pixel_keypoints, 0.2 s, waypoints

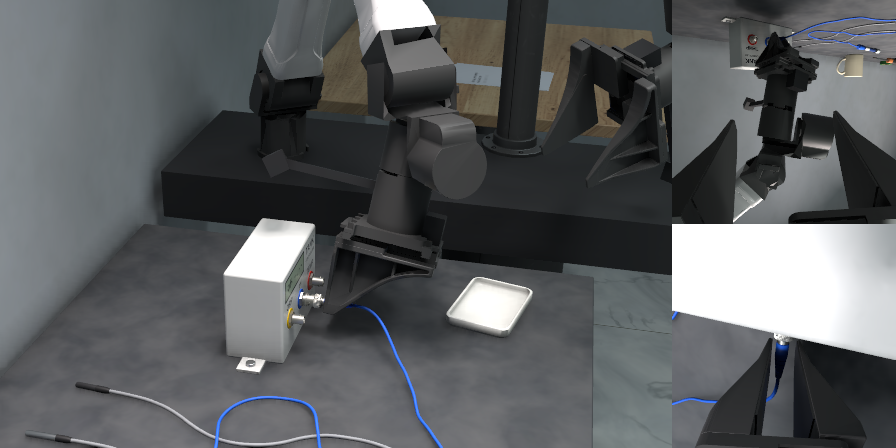R -3 79 1035, -22 96 18, 18 -15 97, 18. L 251 -66 1073, -86 47 -19, 43 49 -76, 75. Camera 564, 1 -90 -44

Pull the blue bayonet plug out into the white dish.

R522446497494621496501609496
